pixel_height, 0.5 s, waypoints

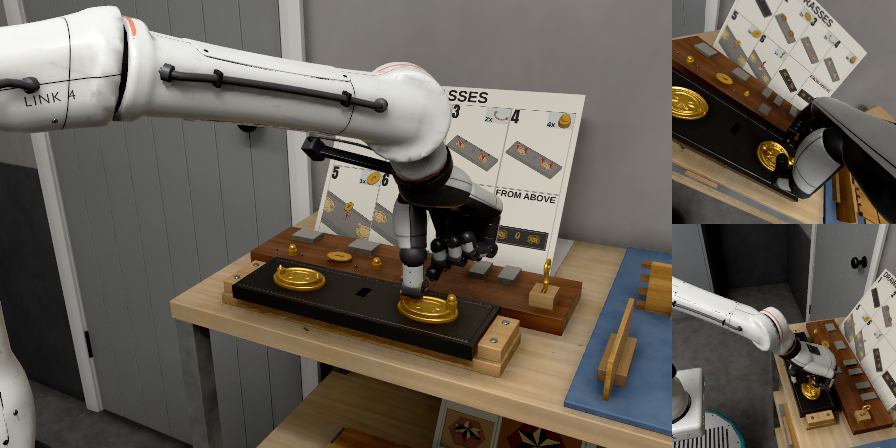R 107 395 767, -1 100 0, 52 1 86, 8, tips 24 45 154, 25 88 157, 9 62 105, -14 57 94, -30 55 84. Base. Camera 471, -1 37 93, 100 3 0

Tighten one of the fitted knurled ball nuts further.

R410286073500553499501t500500500i500500500m500500500r500500500l500500500 B500500500
